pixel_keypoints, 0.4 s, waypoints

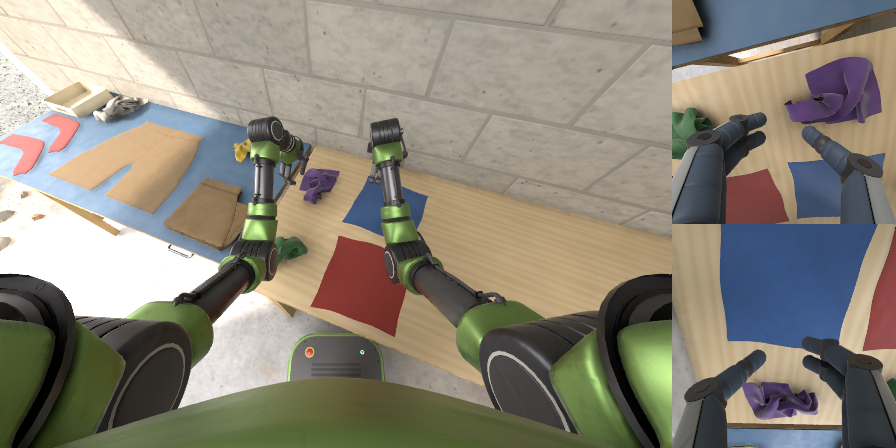R 149 -182 832, 0 53 85, -24 82 -51, 39, tips 0 -28 145, 12 28 147, -12 28 147. L -145 -178 828, 0 53 85, 63 -66 41, 39, tips 0 28 146, 12 -27 147, -12 -27 147. Base. Head 0 58. Camera 771, 0 -53 -85

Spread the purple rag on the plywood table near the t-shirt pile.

R544386500540416503538436496t500500500i500499500m500499500 L455388499467419502454435497t500500500i500501500m500500500 B517555511
